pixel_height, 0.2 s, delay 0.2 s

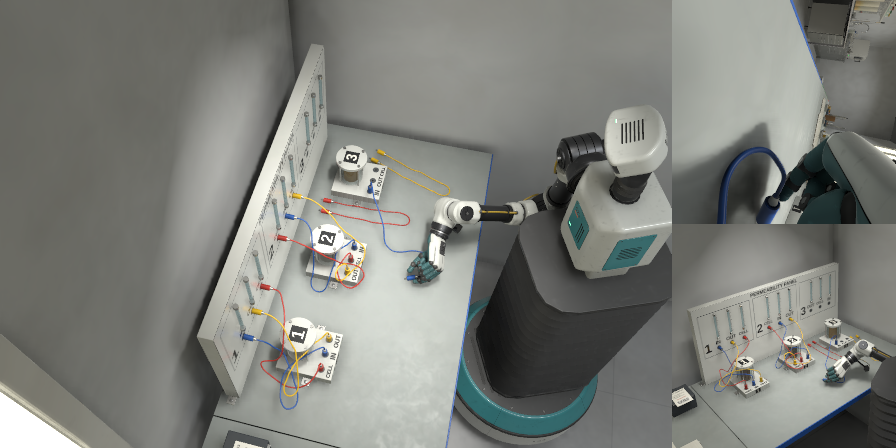R 214 1739 910, -76 57 -30, 37 0 -93, 13, tips 15 27 124, 15 66 126, 6 44 74, -10 40 66, -22 39 60. Base. Camera 1762, -1 85 53, 100 1 0

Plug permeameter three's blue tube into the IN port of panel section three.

R413276010500500500500t500500500i500500500m500500500r500500500l501500499 B500500500
